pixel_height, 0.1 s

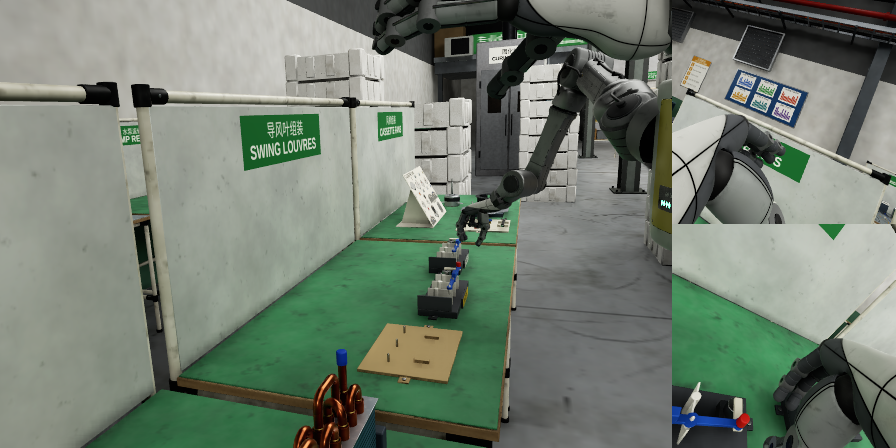R 401 388 1512, -12 98 14, -66 -19 73, 36, tips 14 25 134, 25 77 135, 7 77 135, -11 43 71. L 96 -51 429, -54 33 77, 82 40 40, 104, tips 9 10 133, 25 -112 135, 6 -113 135, -11 -113 131. Base. Camera 557, -1 21 98, 100 5 0

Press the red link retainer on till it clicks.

R474235179505500505499t500500500i500499500m500500500r500500500 L450047608500500500500 B500500500
